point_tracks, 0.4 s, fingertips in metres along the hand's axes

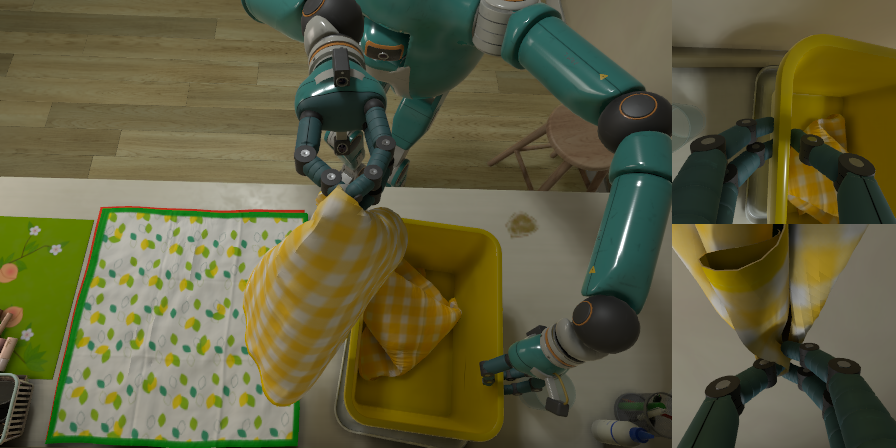R 12 -27 375, 7 85 -51, 100 -5 5, 0, tips 0 -5 146, 12 5 147, -12 3 147. L 267 261 724, -31 58 76, -95 -23 -21, 5, tips 0 11 145, 12 -15 146, -12 -7 146. Camera 960, 4 -38 -92
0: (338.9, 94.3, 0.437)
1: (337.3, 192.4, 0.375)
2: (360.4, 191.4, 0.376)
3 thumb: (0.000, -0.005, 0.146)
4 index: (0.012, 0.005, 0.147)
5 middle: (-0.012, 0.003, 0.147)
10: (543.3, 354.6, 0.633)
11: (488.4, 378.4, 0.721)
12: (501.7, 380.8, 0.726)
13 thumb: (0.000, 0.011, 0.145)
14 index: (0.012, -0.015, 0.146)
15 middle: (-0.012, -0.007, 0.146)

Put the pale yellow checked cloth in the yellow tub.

0: (424.3, 91.0, 0.437)
1: (457.0, 184.7, 0.372)
2: (479.0, 180.9, 0.374)
3 thumb: (0.000, 0.026, 0.125)
4 index: (0.012, -0.018, 0.134)
5 middle: (-0.012, -0.023, 0.131)
10: (543.3, 354.3, 0.632)
11: (489.9, 378.6, 0.721)
12: (500.3, 380.4, 0.725)
13 thumb: (0.000, 0.008, 0.144)
14 index: (0.012, -0.009, 0.144)
15 middle: (-0.012, -0.005, 0.145)
